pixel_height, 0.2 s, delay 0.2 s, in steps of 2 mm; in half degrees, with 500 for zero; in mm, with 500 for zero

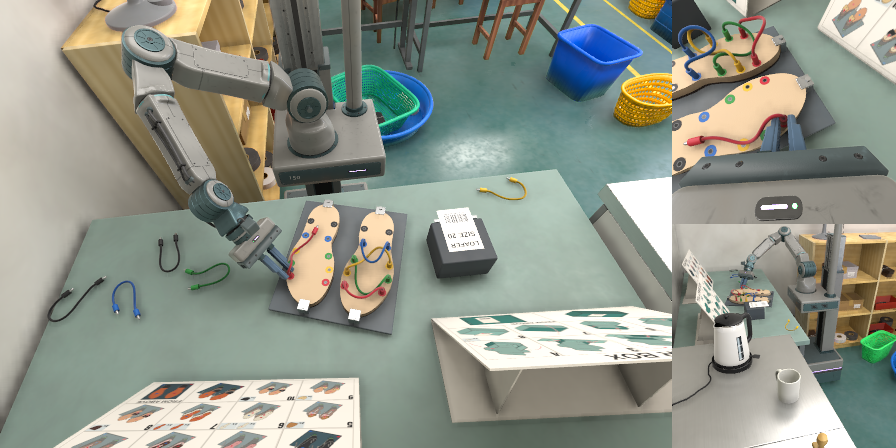R -167 667 337, 58 72 -38, -55 0 -84, 10. Camera 1516, -6 82 57, 100 8 0

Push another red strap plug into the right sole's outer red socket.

R286273417501500501490
